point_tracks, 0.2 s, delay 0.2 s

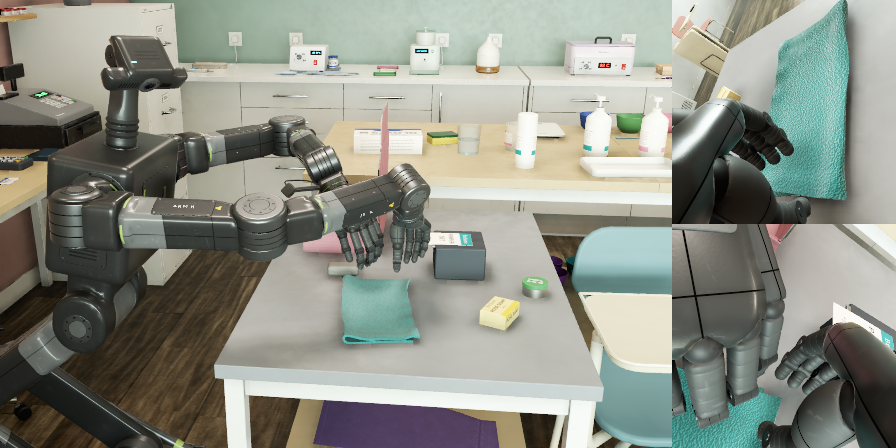R 136 79 1584, -7 94 33, 26 -30 92, 40, tips 15 19 125, 21 75 125, 4 74 125, -13 75 121, -28 77 109. L 43 76 1594, 18 94 30, -49 -18 85, 40, tips 15 -19 125, 21 -74 125, 4 -74 125, -13 -75 121, -28 -77 109. Base. Camera 651, -1 -95 -32
0: (404.1, 206.7, 1.545)
1: (396.0, 264.8, 1.557)
2: (401.1, 255.1, 1.612)
3: (0.015, 0.019, 0.125)
4: (0.021, 0.075, 0.125)
5: (0.004, 0.074, 0.125)
6: (-0.013, 0.075, 0.121)
7: (-0.028, 0.077, 0.109)
10: (345.3, 205.8, 1.558)
11: (347.9, 255.2, 1.620)
12: (362.2, 261.5, 1.568)
13: (0.015, -0.019, 0.125)
14: (0.021, -0.074, 0.125)
15: (0.004, -0.074, 0.125)
16: (-0.013, -0.075, 0.121)
17: (-0.028, -0.077, 0.109)
base: (0.000, 0.000, 0.000)

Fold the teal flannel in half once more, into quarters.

0: (399.9, 223.2, 1.563)
1: (393.1, 280.8, 1.573)
2: (396.0, 270.5, 1.629)
3: (0.015, 0.019, 0.124)
5: (0.004, 0.075, 0.125)
7: (-0.027, 0.077, 0.109)
10: (341.9, 223.6, 1.564)
11: (343.5, 272.2, 1.626)
12: (359.8, 278.5, 1.577)
13: (0.015, -0.019, 0.124)
15: (0.004, -0.075, 0.125)
